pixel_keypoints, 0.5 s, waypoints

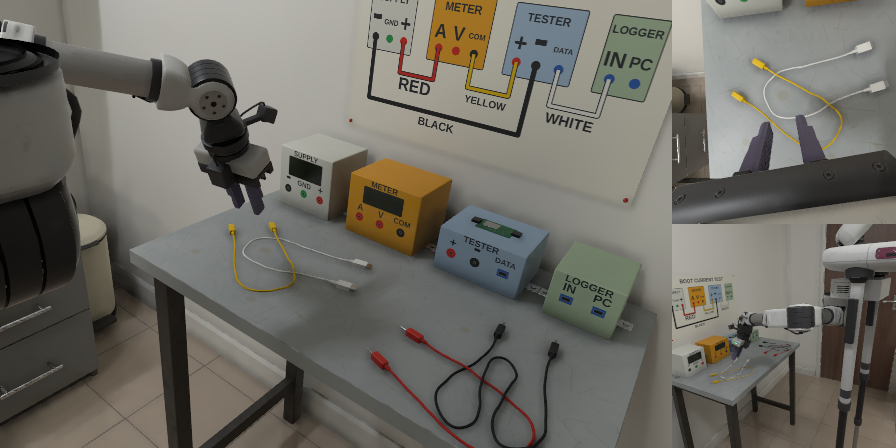R -148 -35 873, 11 66 74, 88 29 -38, 30. Base. Camera 500, 9 -89 -46

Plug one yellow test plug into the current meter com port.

R397410598384471583412472614 B500500500
